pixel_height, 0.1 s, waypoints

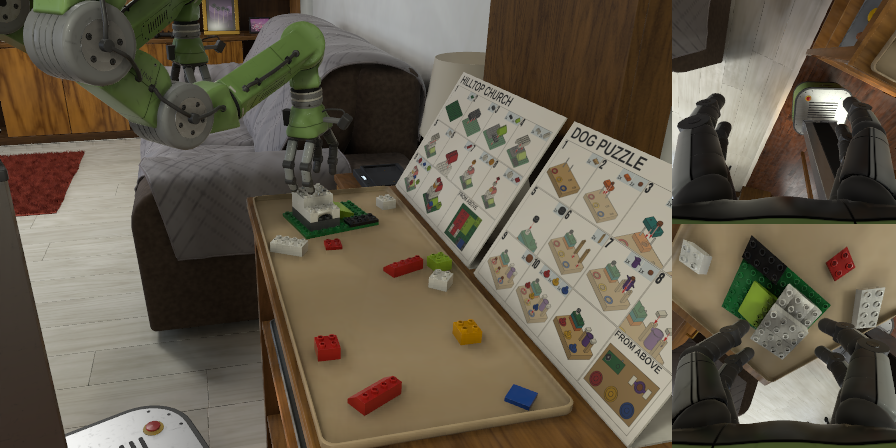R -44 417 1167, 6 100 7, -44 9 -89, 76, tips 19 -46 146, 18 46 146, -18 46 147, -18 -46 147. L -333 334 1443, 0 100 0, 56 0 -83, 126, tips 18 74 147, 18 -74 147, -18 -74 147, -18 74 147. Base. Camera 523, 0 41 91, 100 0 0

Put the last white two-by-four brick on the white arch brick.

R311182106498539498499i500500500m500500499r500500499 L192102190500500500500 B500500500
